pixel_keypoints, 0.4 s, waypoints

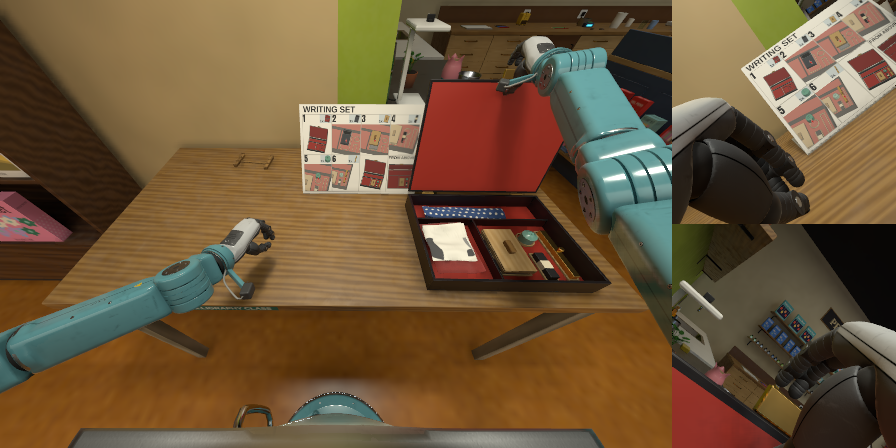R 457 -387 585, 18 -6 98, 18 -98 -10, 60, tips 15 9 124, 21 84 126, 4 84 125. L -173 42 572, 25 21 95, -13 97 -19, 4, tips 15 -37 124, 21 -57 126, 4 -56 125. Base. Head 0 49. Camera 1363, 0 -66 -75

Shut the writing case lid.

R705231505669301503676259505t500500500i500500500m500500500 L401511500431528501433518499t500500500i500500500m500499500 B500500500
